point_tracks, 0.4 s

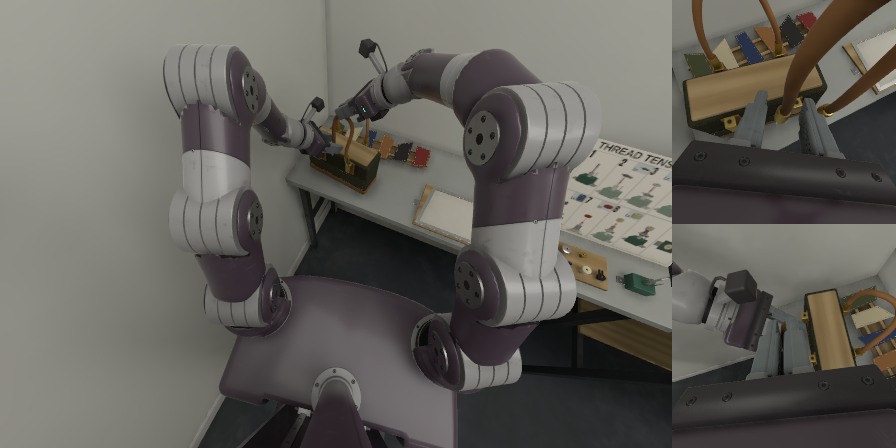R 18 -285 626, -62 -6 78, 55 -74 39, 8. L -7 -244 752, 61 -10 79, 53 79 -30, 38. Base. Camera 799, 0 -47 -89
0: (378.3, 93.6, 0.532)
1: (339.0, 113.3, 0.620)
2: (345.2, 107.0, 0.631)
10: (304.8, 135.8, 0.658)
11: (337.7, 149.4, 0.744)
12: (327.7, 136.2, 0.761)
base: (0.000, 0.000, 0.000)

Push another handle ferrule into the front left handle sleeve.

0: (378.3, 93.5, 0.532)
1: (340.0, 112.3, 0.622)
2: (344.3, 107.8, 0.629)
10: (305.0, 135.8, 0.658)
11: (334.5, 144.9, 0.750)
12: (331.0, 140.4, 0.756)
